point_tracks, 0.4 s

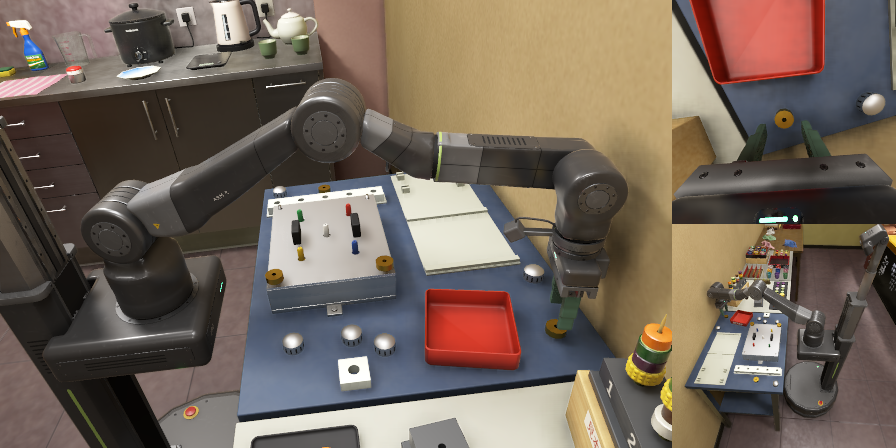R 360 136 748, 10 83 54, 18 -55 81, 49. Base. Camera 608, -10 -83 -54
0: (574.0, 247.4, 0.683)
1: (565.0, 323.7, 0.720)
2: (556.1, 293.4, 0.776)
base: (0.000, 0.000, 0.000)

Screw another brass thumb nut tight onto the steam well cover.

0: (571.8, 255.4, 0.692)
1: (563.4, 330.3, 0.729)
2: (554.8, 300.0, 0.785)
